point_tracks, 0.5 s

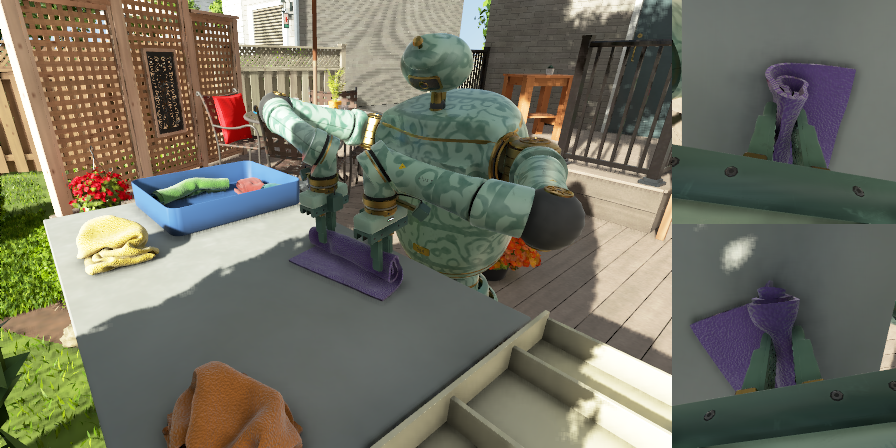R -22 27 925, 5 90 44, 70 -35 62, 17. L 96 79 806, 7 89 44, -73 35 -59, 16. Base. Camera 1232, 1 -92 -39
0: (322.7, 187.4, 0.872)
1: (320.4, 237.4, 0.913)
2: (331.5, 231.7, 0.936)
10: (379.9, 208.6, 0.753)
11: (375.2, 264.7, 0.795)
12: (386.6, 257.6, 0.817)
base: (0.000, 0.000, 0.000)

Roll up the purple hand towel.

0: (309.7, 192.6, 0.851)
1: (321.0, 237.4, 0.914)
2: (329.4, 229.8, 0.928)
10: (367.1, 214.8, 0.733)
11: (376.5, 264.4, 0.795)
12: (385.3, 255.5, 0.808)
